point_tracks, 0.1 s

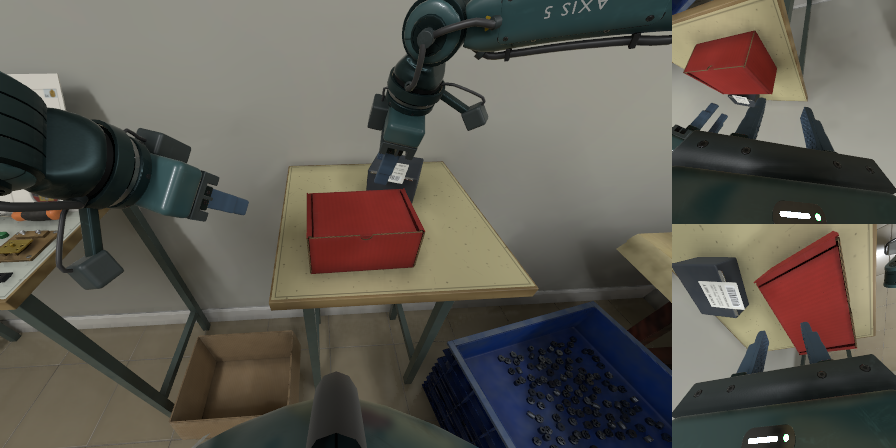R 80 -100 453, -13 51 85, -17 84 -52, 46. L -152 -31 349, 27 11 96, -92 -27 29, 50. Base. Head 0 41. Camera 401, 0 -75 -66
0: (407.8, 100.8, 0.350)
1: (383.8, 150.8, 0.470)
2: (380.8, 178.8, 0.435)
10: (124.9, 173.0, 0.234)
11: (198.5, 193.0, 0.359)
12: (240.7, 206.0, 0.339)
base: (0.000, 0.000, 0.000)
head: (0.001, 0.719)

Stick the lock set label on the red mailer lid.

0: (399.1, 104.0, 0.380)
1: (389.5, 142.2, 0.503)
2: (383.2, 171.0, 0.478)
10: (125.0, 173.1, 0.234)
11: (198.6, 193.0, 0.359)
12: (240.7, 206.0, 0.339)
